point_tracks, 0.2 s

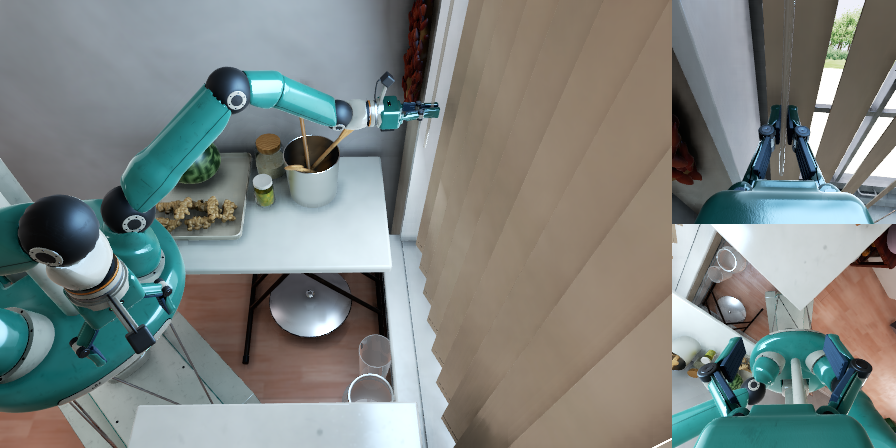R -281 152 671, 0 63 78, -70 56 -45, 96. L 236 -278 1173, 100 -7 6, 9 78 -62, 6. Camera 990, 0 -63 -78
0: (101.4, 286.7, 0.577)
1: (169.3, 305.1, 0.697)
2: (95.9, 360.0, 0.645)
10: (382.9, 111.7, 1.166)
11: (432.6, 112.6, 1.165)
12: (430.3, 105.8, 1.181)

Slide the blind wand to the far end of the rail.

0: (102.2, 286.4, 0.578)
1: (169.9, 304.9, 0.697)
2: (96.5, 359.8, 0.645)
10: (383.1, 107.8, 1.176)
11: (432.1, 107.5, 1.178)
12: (430.3, 102.5, 1.190)
